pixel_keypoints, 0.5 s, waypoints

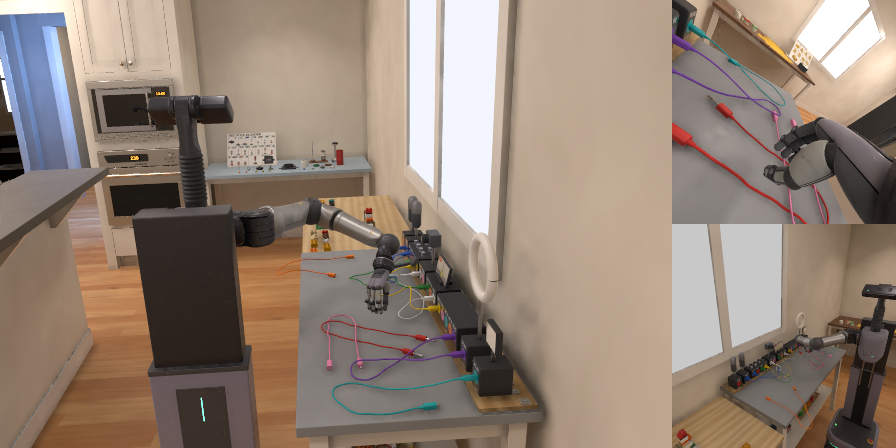R 135 248 1573, 9 99 6, -54 10 -83, 21, tips 12 23 105, 18 56 105, 3 57 105, -10 57 102. Base. Camera 1582, -4 -96 -29

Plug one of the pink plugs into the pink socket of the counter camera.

R527591427536654424522657437t500500500i500500500m500500500r500500500
